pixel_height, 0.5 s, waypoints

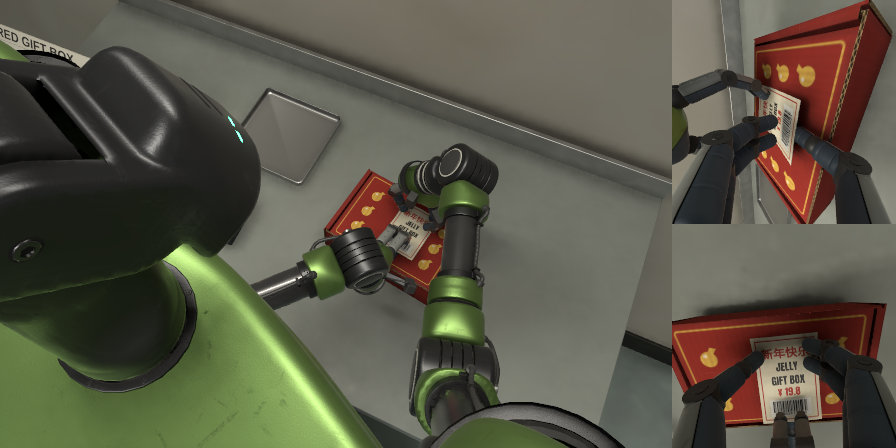R 134 1055 558, 2 100 3, 83 0 -55, 41, tips 0 -30 146, 12 28 147, -12 28 147. L 89 1048 488, 44 61 66, -34 79 -51, 15, tips 0 17 145, 12 -15 146, -12 -15 146. Base. Camera 1147, -2 89 45, 100 2 0

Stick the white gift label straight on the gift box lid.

R416215085500500500501t500499500i500500499m500498500 L393247099500500500502t500501501i500499500m500499500 B500500500
